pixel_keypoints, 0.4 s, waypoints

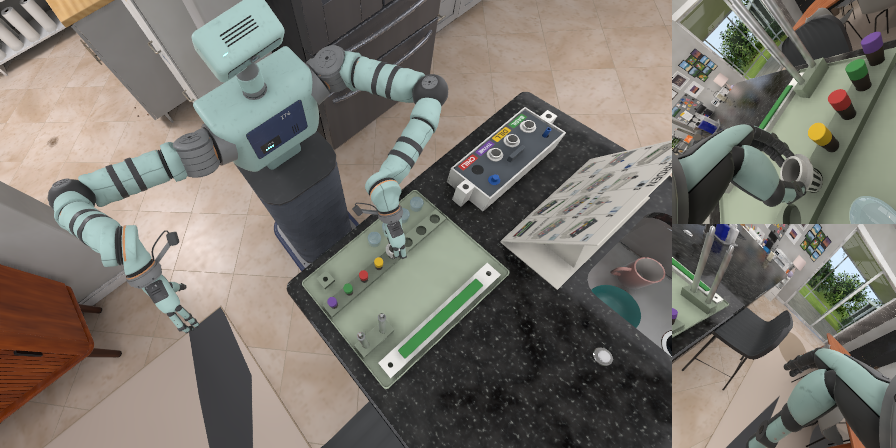R -336 186 759, 14 42 90, 44 79 -43, 81, tips 13 -10 103, 18 89 104, 3 90 105. L 168 69 962, 13 42 90, -38 -81 44, 28, tips 13 -18 105, 21 -59 106, 5 -59 105. Base. Camera 1904, -13 -42 -90

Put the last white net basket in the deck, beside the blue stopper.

R320602500346592500358651500 L571482460565503461571518467t501490498i498508498m500504499 B501500500
